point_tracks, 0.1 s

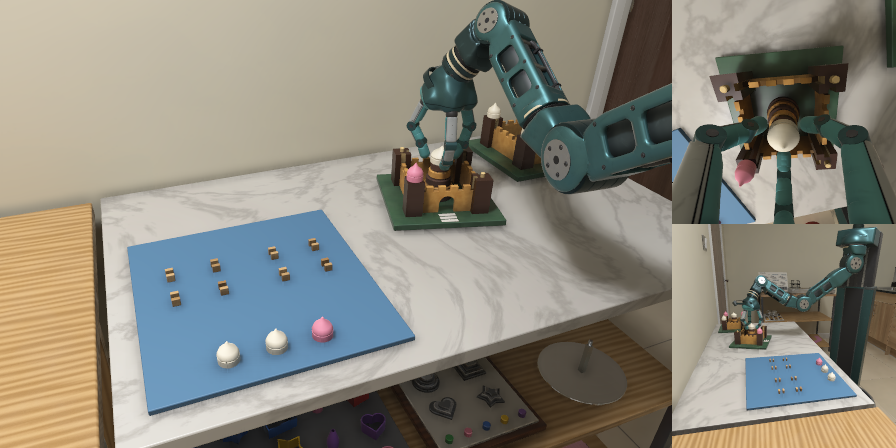R 191 -126 1007, 0 84 54, 87 27 -42, 45, tips 0 -31 152, 27 15 153, -27 15 153. Base. Camera 514, 0 -85 -52
0: (448.2, 88.7, 0.942)
1: (424.0, 149.5, 1.020)
2: (458.3, 157.2, 0.993)
3: (0.000, -0.031, 0.152)
4: (0.027, 0.015, 0.153)
5: (-0.027, 0.015, 0.153)
base: (0.000, 0.000, 0.000)

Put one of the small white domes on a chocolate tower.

0: (448.4, 87.6, 0.942)
1: (423.9, 148.5, 1.020)
2: (458.6, 156.2, 0.992)
4: (0.027, 0.015, 0.152)
